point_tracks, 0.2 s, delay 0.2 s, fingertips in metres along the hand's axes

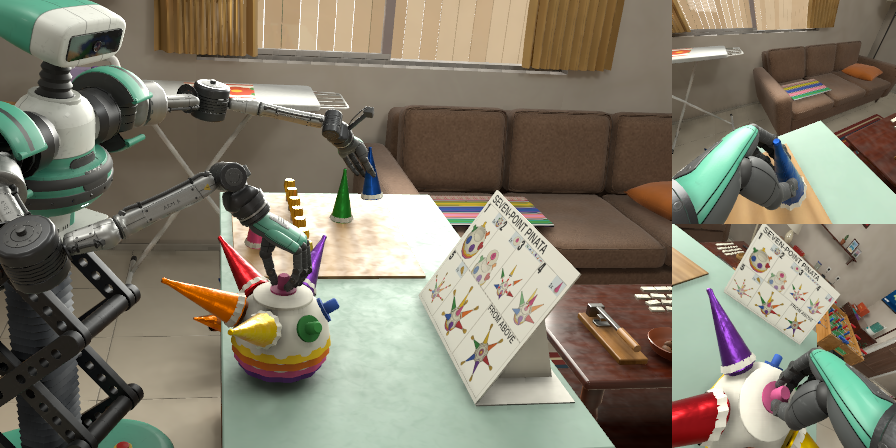R -93 100 1374, -7 93 37, 100 4 7, 14, tips 16 30 124, 21 60 126, 4 58 125, -12 52 121, -28 55 110. L 104 -154 2200, 52 80 29, 0 33 -94, 26, tips 16 -26 124, 21 -65 125, 4 -69 125, -12 -61 122, -28 -64 109. Base. Camera 801, 7 -92 -37
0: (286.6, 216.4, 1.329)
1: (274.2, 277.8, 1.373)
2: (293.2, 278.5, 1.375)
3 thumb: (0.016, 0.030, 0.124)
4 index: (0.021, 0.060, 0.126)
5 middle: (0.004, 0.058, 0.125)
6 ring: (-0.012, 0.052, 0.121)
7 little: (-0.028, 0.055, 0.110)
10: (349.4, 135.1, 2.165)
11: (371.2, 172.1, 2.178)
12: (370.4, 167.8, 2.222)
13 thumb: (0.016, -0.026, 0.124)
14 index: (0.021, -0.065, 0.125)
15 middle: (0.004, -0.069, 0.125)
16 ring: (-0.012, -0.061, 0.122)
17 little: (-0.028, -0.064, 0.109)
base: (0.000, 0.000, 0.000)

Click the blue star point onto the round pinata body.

0: (286.4, 216.5, 1.328)
1: (278.6, 279.0, 1.369)
2: (289.0, 277.5, 1.377)
3 thumb: (0.016, 0.049, 0.118)
4 index: (0.020, 0.047, 0.121)
5 middle: (0.004, 0.054, 0.123)
10: (355.0, 131.4, 2.070)
11: (376.6, 170.3, 2.069)
12: (377.0, 169.0, 2.099)
13 thumb: (0.017, -0.043, 0.120)
14 index: (0.021, -0.054, 0.122)
15 middle: (0.004, -0.061, 0.123)
16 ring: (-0.012, -0.061, 0.121)
17 little: (-0.028, -0.063, 0.109)
